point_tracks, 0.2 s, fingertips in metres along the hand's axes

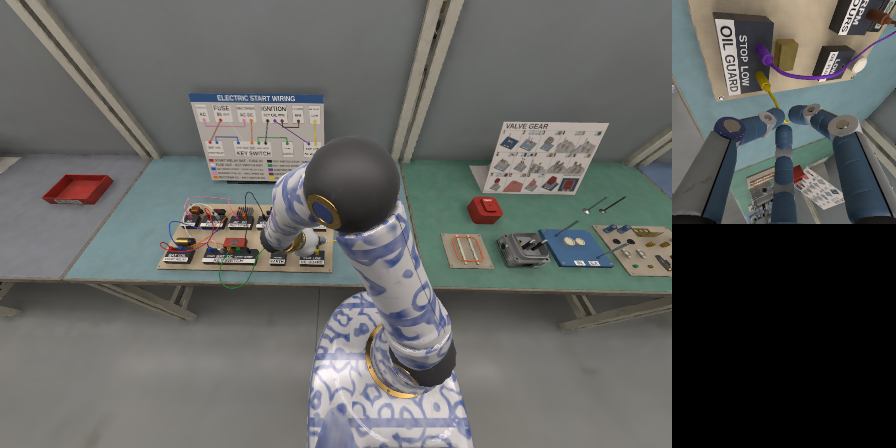R -68 63 750, 26 13 96, 36 -93 3, 8, tips 0 -8 147, 12 7 147, -12 7 146. Base. Head 0 55. Camera 770, 0 -57 -82
0: (299.8, 239.7, 0.635)
1: (313.2, 245.7, 0.749)
2: (316.2, 238.0, 0.750)
3 thumb: (0.000, -0.008, 0.147)
4 index: (0.012, 0.007, 0.147)
5 middle: (-0.012, 0.007, 0.146)
base: (0.000, 0.000, 0.000)
head: (0.000, 0.960)

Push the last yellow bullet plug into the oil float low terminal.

0: (306.9, 229.4, 0.636)
1: (320.8, 237.2, 0.749)
2: (321.6, 229.0, 0.752)
3 thumb: (0.000, -0.008, 0.146)
4 index: (0.012, 0.008, 0.147)
